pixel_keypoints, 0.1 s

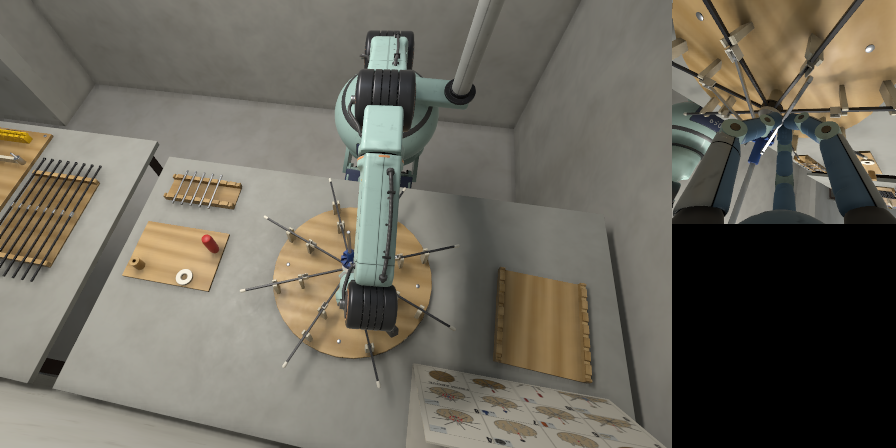R 43 143 833, -4 6 100, -98 20 -5, 1, tips 0 -11 146, 6 4 146, -6 4 146. Base. Camera 929, -5 -47 -88

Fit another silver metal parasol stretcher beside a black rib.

R524604510521594508514596509t500509495i491493494m509494494 B500500500
